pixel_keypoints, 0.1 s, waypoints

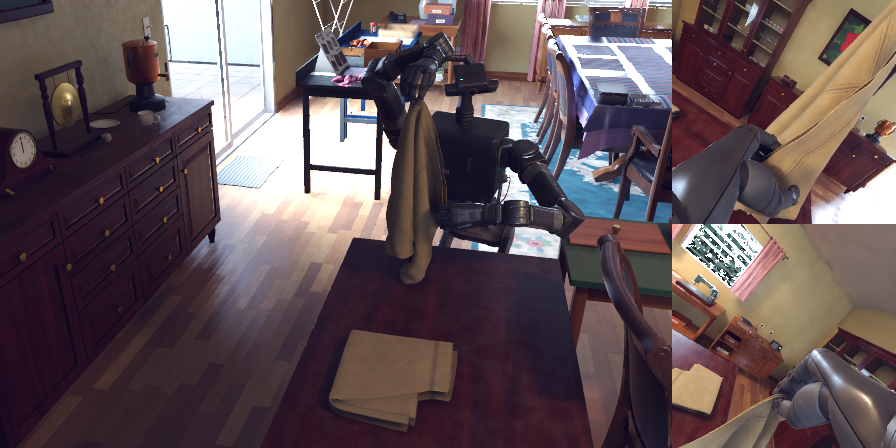R 226 -343 1764, -29 95 -3, -34 -14 -93, 0, tips 15 37 125, 21 50 126, 3 48 126, -13 47 122, -28 49 109. L 323 -44 1877, -36 -7 93, 93 -12 35, 29, tips 15 -24 124, 21 -69 125, 4 -67 125, -12 -68 122, -28 -72 109. Base. Camera 1026, 0 -90 -44

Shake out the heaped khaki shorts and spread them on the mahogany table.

R592253500t505536482i497479489m502490494r500500500l500500500 L630479500613475499602477501t500494500i500506500m500508500r500508500l500509500
